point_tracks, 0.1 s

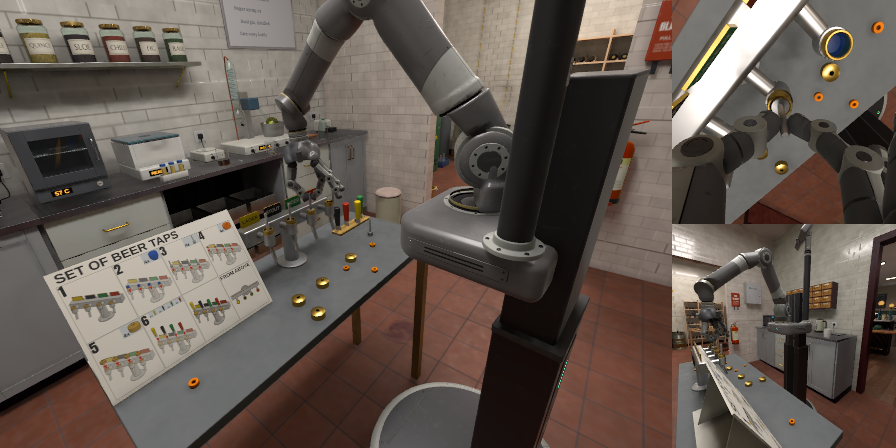R -87 -97 1038, 14 90 41, 99 -12 -7, 5, tips 0 -15 176, 30 105 172, 0 13 178, -30 95 176. Base. Camera 1392, -6 -91 -42
0: (301.7, 156.8, 0.989)
1: (304.7, 193.6, 1.039)
2: (312.1, 192.6, 1.038)
3: (0.000, -0.015, 0.176)
4: (0.030, 0.105, 0.172)
5: (0.000, 0.013, 0.178)
6: (-0.030, 0.095, 0.176)
base: (0.000, 0.000, 0.000)

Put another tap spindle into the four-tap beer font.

0: (302.0, 158.4, 0.991)
1: (304.2, 195.1, 1.042)
2: (313.2, 193.9, 1.039)
3: (0.000, -0.019, 0.176)
4: (0.030, 0.106, 0.171)
5: (0.000, 0.016, 0.178)
